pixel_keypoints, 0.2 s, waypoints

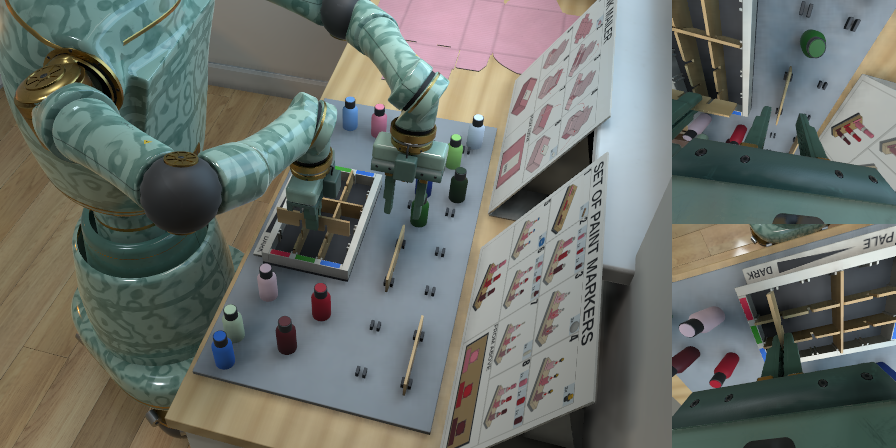R -38 -6 1227, 1 68 74, 28 -71 65, 3. L 109 -26 1196, -5 81 59, 96 20 -19, 36. Base. Camera 983, -1 -68 -74

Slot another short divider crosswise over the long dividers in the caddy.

R474420505474503506478492503 L571394492580494492546484493 B500500500
